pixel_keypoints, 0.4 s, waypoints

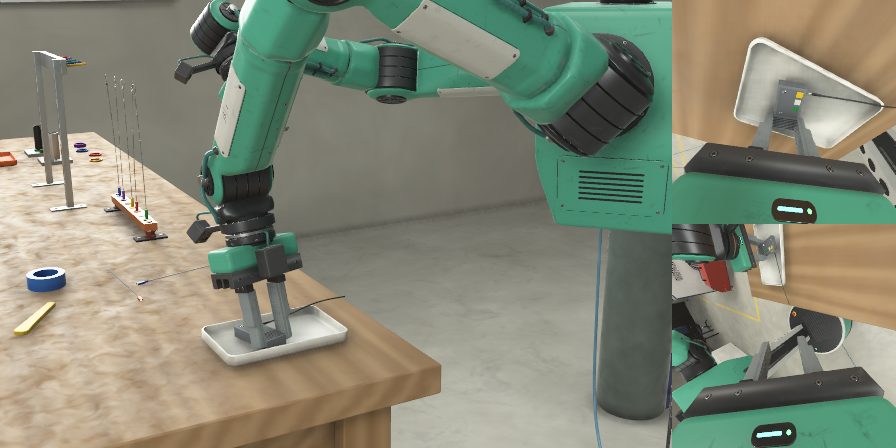R -97 -141 1308, 45 85 -28, -44 49 75, 40. L -83 140 1077, 20 98 9, 73 -21 66, 31. Camera 450, -1 -96 -27

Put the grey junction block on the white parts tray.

R405272500445347500430379500 L415528500454652505414676495
